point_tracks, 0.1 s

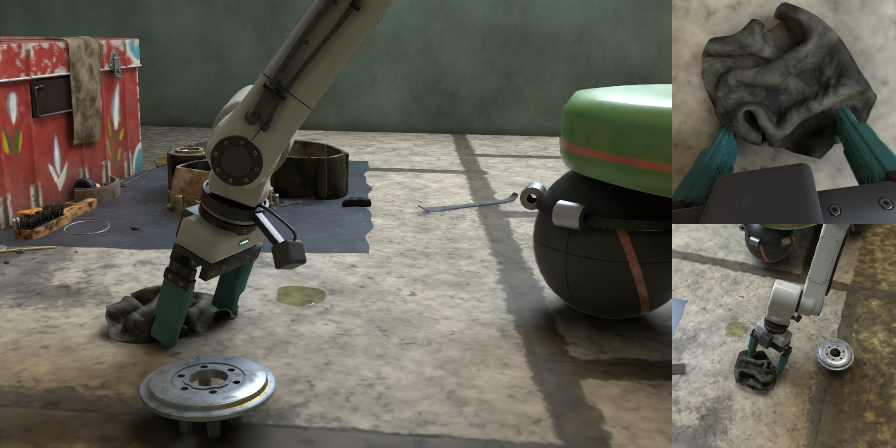R -151 99 847, -33 86 39, 46 -22 86, 94. Camera 326, 1 -97 -25
0: (226.7, 219.3, 0.800)
1: (162.0, 331.6, 0.798)
2: (226.7, 298.4, 0.896)

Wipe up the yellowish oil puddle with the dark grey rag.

0: (226.9, 219.6, 0.799)
1: (165.3, 330.4, 0.802)
2: (224.3, 300.1, 0.891)
